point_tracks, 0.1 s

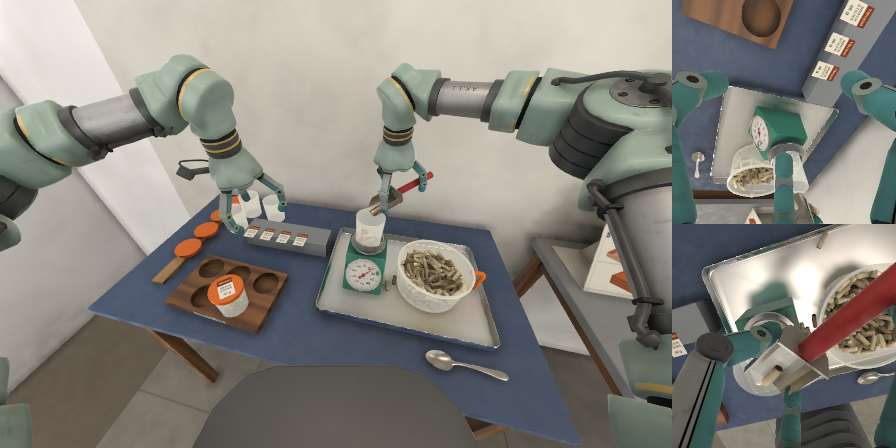R 145 -89 590, 11 61 78, 52 64 -57, 88, tips 0 -11 147, 67 40 145, -53 42 145. L -180 -32 500, 7 65 76, -60 -58 55, 96, tips 0 56 146, 48 -28 146, -49 -28 146. Base. Head 0 40. Camera 1369, 0 -76 -65
0: (394.7, 149.7, 0.496)
1: (377.3, 178.6, 0.621)
2: (404.5, 201.4, 0.559)
3: (0.000, -0.011, 0.147)
4: (0.067, 0.040, 0.145)
5: (-0.053, 0.042, 0.145)
10: (231.9, 163.2, 0.409)
11: (244.5, 195.5, 0.532)
12: (265.5, 224.1, 0.468)
13: (0.000, 0.056, 0.146)
14: (0.048, -0.028, 0.146)
15: (-0.049, -0.028, 0.146)
base: (0.000, 0.000, 0.000)
head: (0.000, 0.699)

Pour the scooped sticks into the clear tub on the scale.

0: (381.1, 150.9, 0.486)
1: (377.2, 177.7, 0.610)
2: (401.8, 195.5, 0.554)
3: (0.000, 0.012, 0.133)
4: (0.066, 0.031, 0.146)
5: (-0.048, 0.021, 0.147)
10: (232.1, 163.3, 0.410)
11: (244.6, 195.5, 0.533)
12: (265.7, 224.1, 0.469)
13: (0.000, 0.057, 0.146)
head: (0.001, 0.699)
